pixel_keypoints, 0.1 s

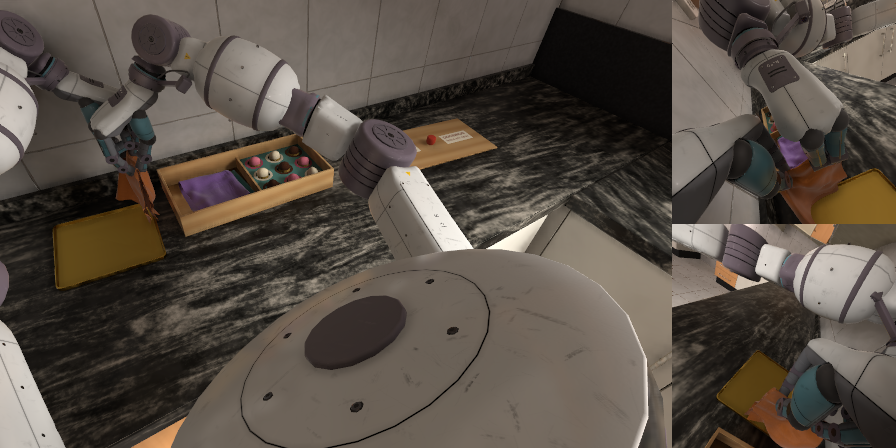R -415 -119 782, -7 72 69, -84 33 -43, 0, tips 22 49 151, 25 69 153, 9 55 79. L -459 -164 826, 0 79 62, -84 34 -43, 0, tips 21 -50 154, 24 -70 155, 9 -56 78. Base. Camera 662, 7 -72 -70

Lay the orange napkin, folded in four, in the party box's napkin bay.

R281332502t501511496i502490497m500500501 L270305502t502481493i503518493m500501501 B500500500
